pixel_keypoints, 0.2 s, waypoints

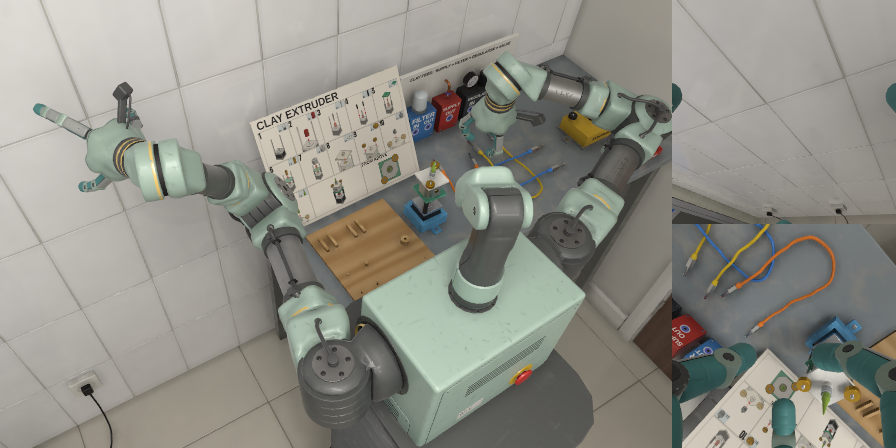R 336 -192 1381, 4 38 93, -71 66 -24, 45, tips 0 -30 147, 26 15 146, -26 15 147. L -403 -140 992, -70 -28 66, 68 -56 48, 142, tips 0 82 147, 71 -41 147, -71 -41 147. Base. Camera 1236, 1 -62 -78

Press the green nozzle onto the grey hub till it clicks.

done
